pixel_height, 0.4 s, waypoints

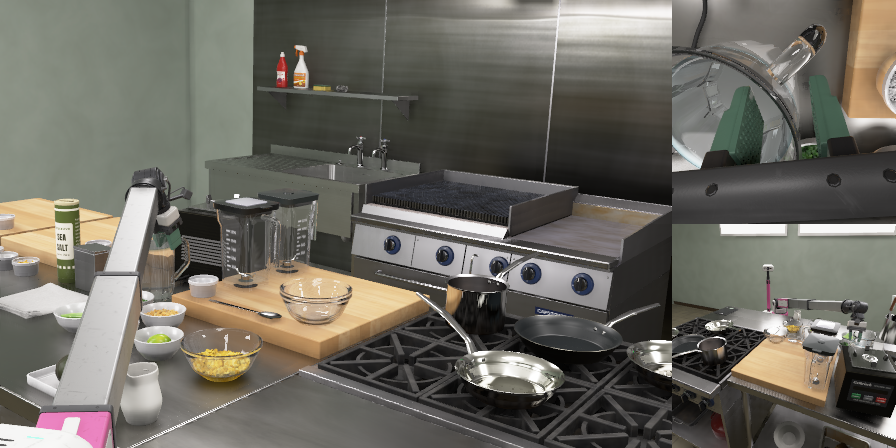R -435 511 2059, 19 92 34, 87 0 -49, 38. Camera 655, 1 21 98, 100 -3 0

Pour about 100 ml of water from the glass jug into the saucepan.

R167240144500500500462
